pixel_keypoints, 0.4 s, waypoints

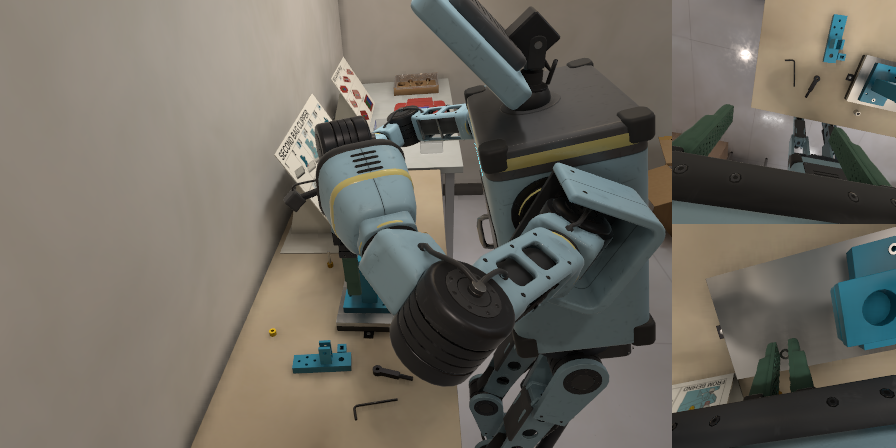R 73 64 1343, 33 82 46, -15 53 -84, 11. L 37 65 794, 13 86 50, 15 -52 84, 110. Base. Camera 851, -11 -85 -52

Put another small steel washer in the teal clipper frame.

R490511406507565408505573412 L513461500 B500500500
